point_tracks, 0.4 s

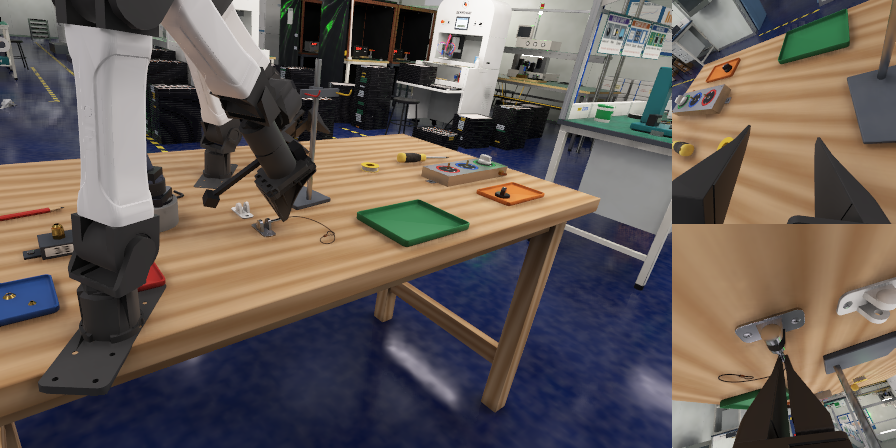R -102 -16 824, 32 62 72, -57 -48 67, 5. L -50 -211 1088, 73 67 -10, -67 69 -28, 75. Camera 353, 9 -91 -41
0: (252.7, 169.5, 0.738)
1: (284.5, 217.4, 0.816)
2: (278.2, 211.3, 0.833)
10: (280.5, 107.7, 1.099)
11: (301.9, 150.9, 1.074)
12: (327.8, 126.9, 1.101)

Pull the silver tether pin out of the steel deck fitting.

0: (257.8, 167.9, 0.744)
1: (285.9, 217.2, 0.821)
2: (280.9, 212.3, 0.834)
